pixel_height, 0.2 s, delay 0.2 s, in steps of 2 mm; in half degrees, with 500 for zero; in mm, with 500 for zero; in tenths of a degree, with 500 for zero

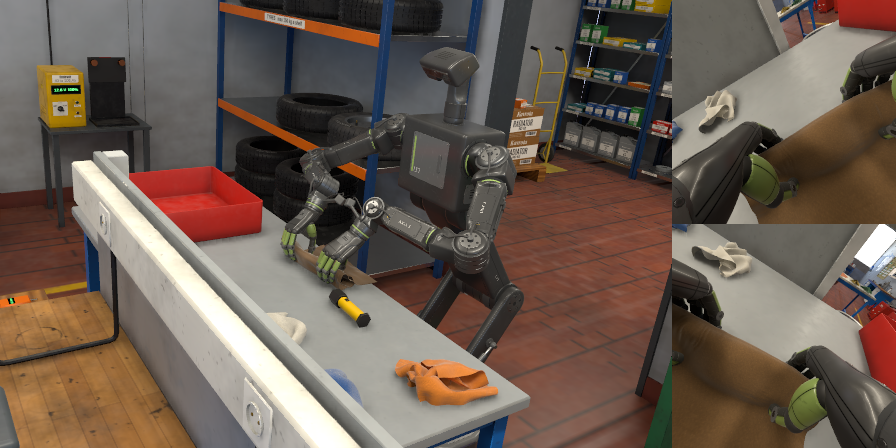R -39 802 1828, 10 98 -14, -82 0 -58, 40, tips 15 20 124, 21 77 125, 4 73 125, -13 71 122, -28 74 109. L 50 800 1709, -9 98 15, 82 -1 57, 38, tips 16 -23 124, 21 -75 125, 4 -76 125, -13 -75 122, -28 -74 109. Base. Camera 1670, 3 36 93, 100 -8 0

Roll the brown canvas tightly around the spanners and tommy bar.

R301255433500500500485t500507499i500494499m500498500r500499500l500498500 L330273433500500500486t500496500i500503500m500502500r500504499l500502500 B500500500
